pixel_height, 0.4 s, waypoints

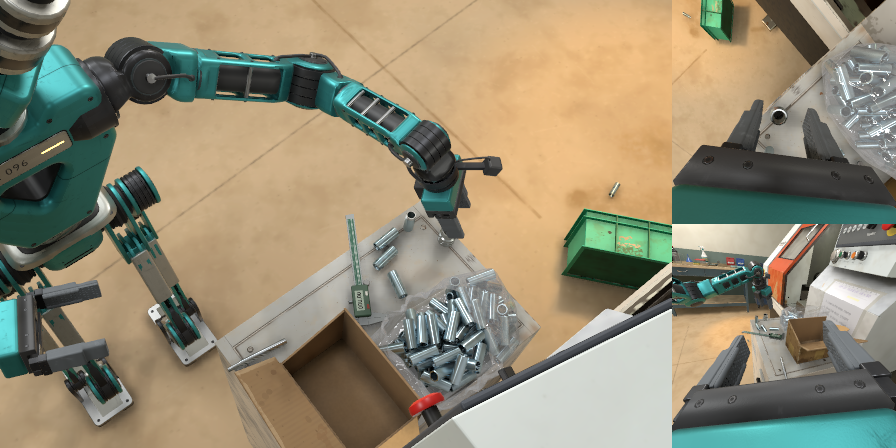R -300 973 367, 95 7 29, 30 -28 -91, 94. L 248 1149 628, 39 91 -10, -26 0 -97, 52. Camera 1245, 3 88 47, 100 -3 0

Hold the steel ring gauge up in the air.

L455219086500500500500
